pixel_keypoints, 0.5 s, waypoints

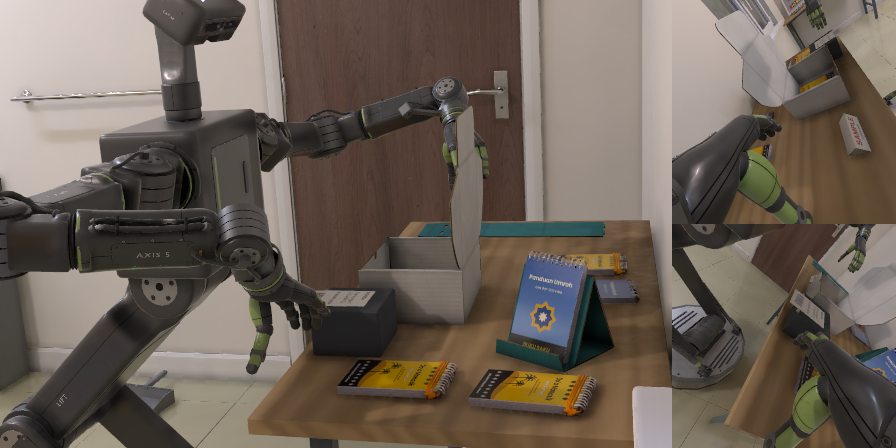R -79 178 1300, 7 97 24, 33 -25 91, 96, tips 15 -36 106, 21 130 107, 4 130 108, -13 131 104, -30 124 84. L 253 -75 1945, 8 99 7, -6 -6 100, 96, tips 15 18 120, 21 -111 121, 4 -112 122, -13 -112 118, -28 -110 98. Base. Camera 539, -7 -97 -23

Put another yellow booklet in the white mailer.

R449561503t500513511i500487511m500487511r500487511l502488513 L617357500t500500500i500499499m500500499r500500500l500500500
